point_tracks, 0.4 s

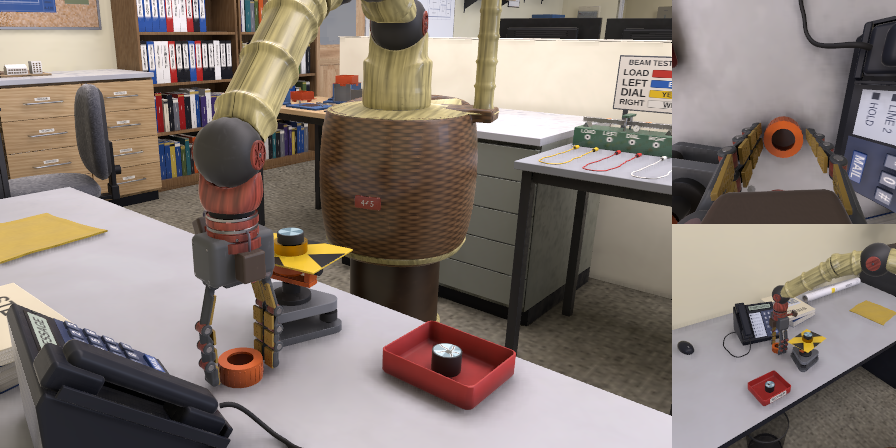R -127 179 803, 0 95 31, -76 20 -62, 70. Camera 441, 0 -95 -30
0: (234.4, 274.6, 0.765)
1: (267.1, 347.2, 0.831)
2: (208.5, 370.5, 0.775)

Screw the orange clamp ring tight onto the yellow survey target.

0: (234.1, 274.7, 0.765)
1: (259.5, 350.2, 0.823)
2: (216.6, 367.3, 0.782)
